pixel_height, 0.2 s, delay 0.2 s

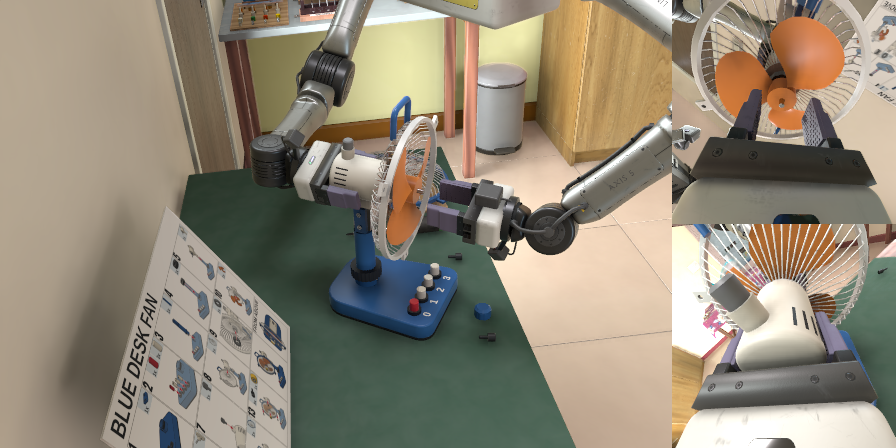R -7 574 984, 90 6 -44, -43 34 -83, 69. L 117 588 922, -90 -7 43, -44 17 -88, 51. Base. Camera 812, -5 55 83, 100 9 0

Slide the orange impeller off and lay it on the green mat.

R360180238500500500490 L421198226500500500460 B500500500
